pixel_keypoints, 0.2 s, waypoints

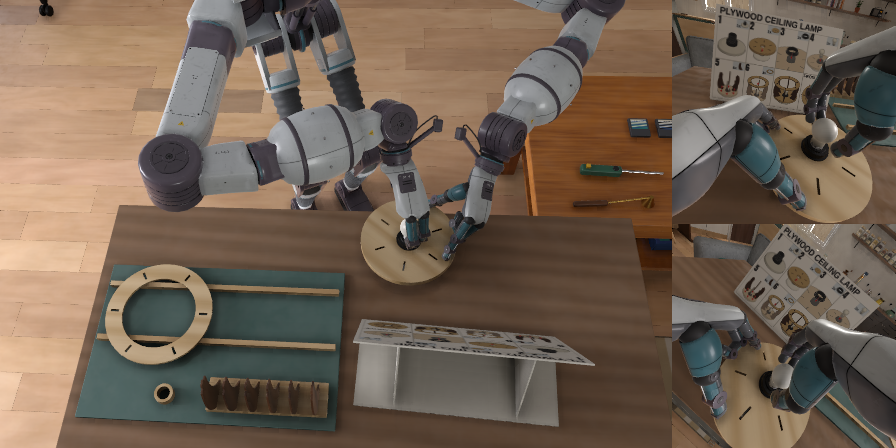R 165 -1 1473, 4 52 86, 18 84 -51, 52, tips 22 22 153, 34 94 155, 9 95 154. L 238 11 1521, -60 51 62, -20 -84 50, 83, tips 22 13 152, 21 -127 154, 8 -54 93. Base. Camera 1394, -4 -51 -86

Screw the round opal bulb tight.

R575454501567477502578520500t500500500i500500500m500500501 L640465501596477502608537500t500499500i499492497m500500500 B500500500
